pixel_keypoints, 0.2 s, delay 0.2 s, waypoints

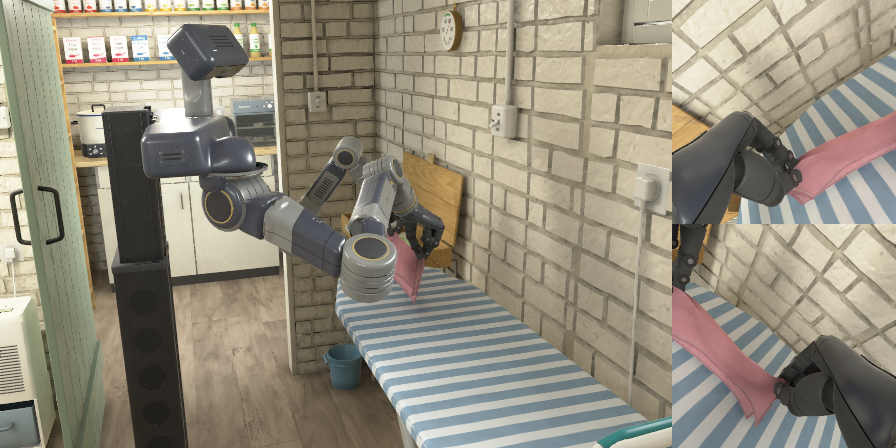R 191 69 1463, 0 94 34, 89 -15 43, 0, tips 17 48 122, 17 60 128, 5 39 118, -10 43 56, -22 42 50. L 154 18 1652, 5 98 17, -97 9 -22, 0, tips 20 -32 123, 23 -46 124, 6 -42 123, -10 -43 56, -22 -42 51. Base. Camera 651, -3 -96 -26

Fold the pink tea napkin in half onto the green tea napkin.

R585469500579545500586542500t502519490i502476491m500501500r500499501l501500501 L557440500555509500562508500t497477491i495512494m498508495r500500500l501501501 B500627500
